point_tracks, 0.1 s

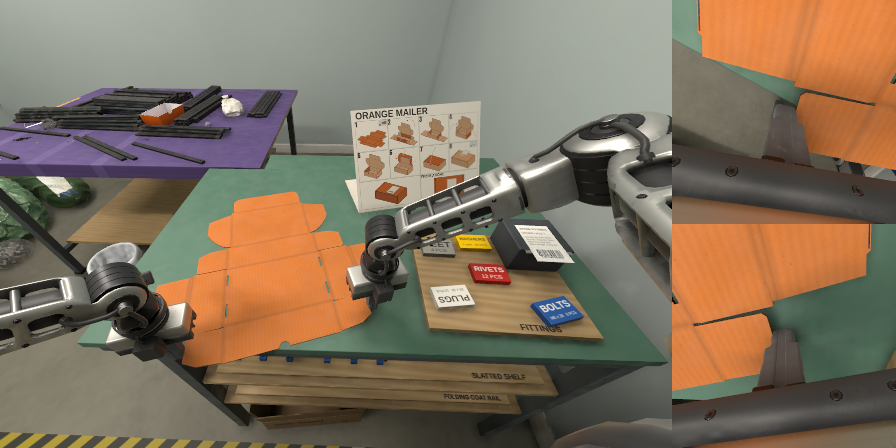R 79 176 570, 0 73 68, 97 -18 19, 0. L -304 245 496, -1 74 67, 97 -17 20, 0. Base. Head -15 43. Camera 527, 0 -74 -68
0: (376.9, 269.4, 0.488)
1: (366.6, 303.6, 0.568)
2: (375.1, 301.5, 0.572)
10: (147.1, 320.3, 0.415)
11: (182.7, 349.1, 0.498)
12: (171.4, 351.8, 0.494)
base: (0.000, 0.000, 0.000)
head: (-0.263, 0.743)

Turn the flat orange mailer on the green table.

0: (388.4, 270.7, 0.488)
1: (376.6, 304.9, 0.568)
2: (385.1, 302.8, 0.572)
10: (161.7, 320.5, 0.415)
11: (195.5, 349.1, 0.498)
12: (184.4, 351.8, 0.494)
